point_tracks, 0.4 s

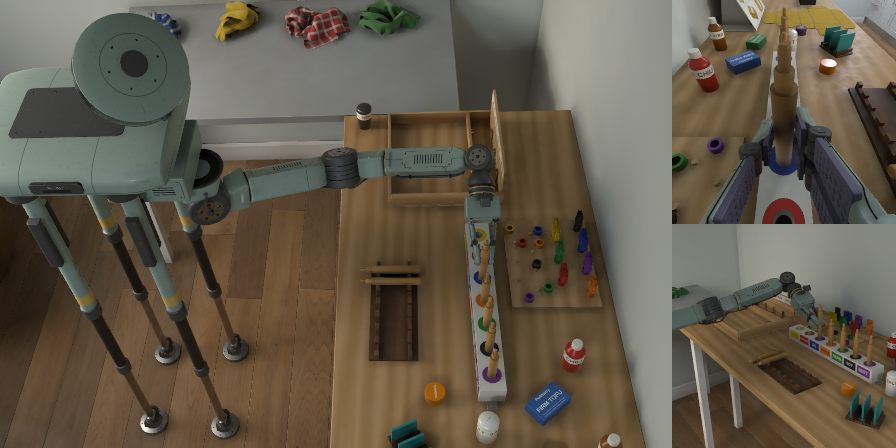R 362 81 1918, 0 98 -18, -100 2 8, 19. Base. Camera 1680, -7 -63 -77
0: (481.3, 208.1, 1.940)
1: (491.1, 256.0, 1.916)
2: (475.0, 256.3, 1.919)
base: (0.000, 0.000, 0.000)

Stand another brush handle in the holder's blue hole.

0: (481.0, 211.0, 1.948)
1: (488.9, 258.8, 1.925)
2: (476.5, 259.0, 1.928)
